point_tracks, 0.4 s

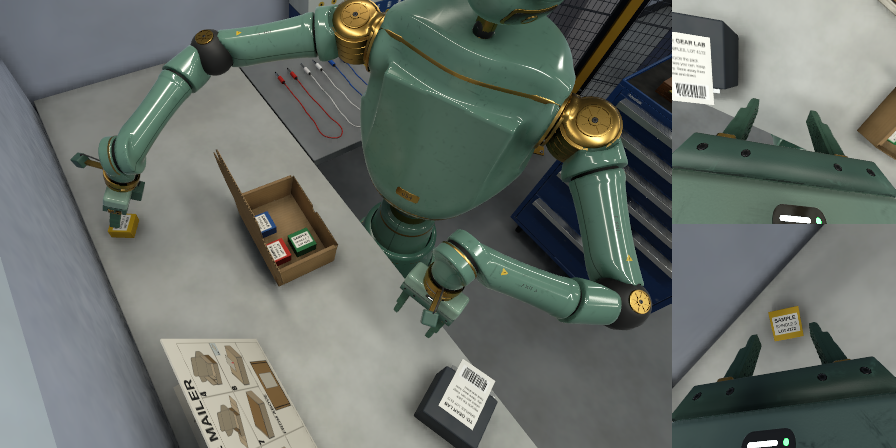R -509 -35 979, -43 48 76, -3 -85 52, 68. L 158 189 834, -23 64 73, -76 -59 28, 68. Base. Camera 945, 10 -53 -84
0: (120.5, 179.5, 0.887)
1: (113.7, 224.2, 0.956)
2: (122.7, 192.8, 1.002)
10: (438.5, 285.3, 0.746)
11: (396.6, 303.1, 0.847)
12: (432.0, 331.7, 0.822)
base: (0.000, 0.000, 0.000)

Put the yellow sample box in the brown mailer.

0: (121.7, 179.1, 0.888)
1: (114.0, 225.7, 0.953)
2: (124.7, 190.4, 1.005)
10: (438.4, 285.0, 0.747)
11: (396.6, 302.9, 0.847)
12: (431.9, 331.5, 0.822)
